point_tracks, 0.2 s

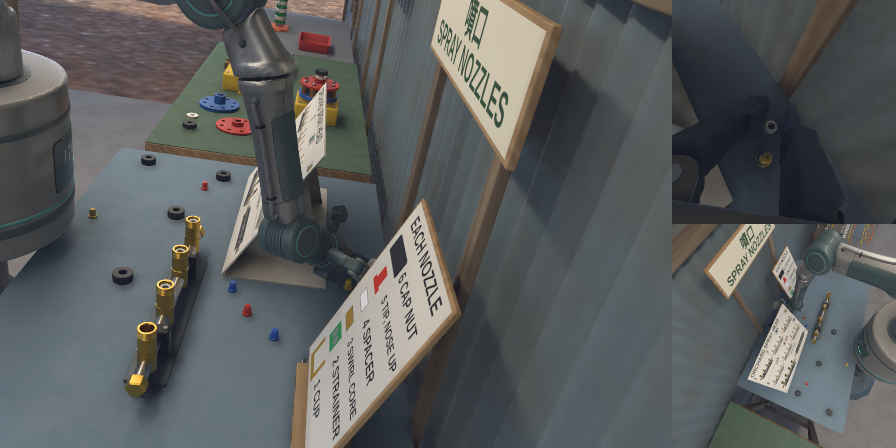R 63 85 1127, 55 27 79, 72 33 -61, 20. Base. Camera 1460, 16 -86 -48
0: (333.3, 253.4, 1.032)
1: (360.0, 263.5, 1.140)
2: (376.0, 271.6, 1.115)
base: (0.000, 0.000, 0.000)

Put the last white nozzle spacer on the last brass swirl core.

0: (332.5, 257.9, 1.037)
1: (359.2, 267.7, 1.144)
2: (375.1, 275.8, 1.120)
